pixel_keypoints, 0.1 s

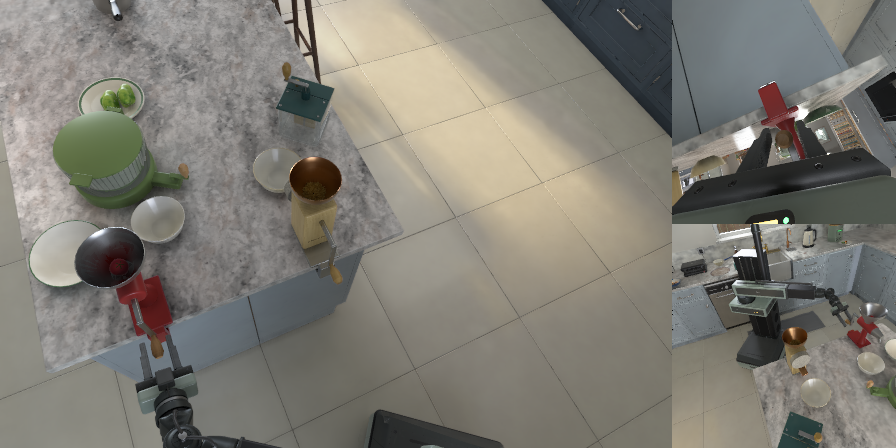R -401 273 1006, -46 -56 69, -88 22 -42, 43. Camera 1097, 9 -46 -88

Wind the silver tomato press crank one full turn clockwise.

R332745500331675495311685504
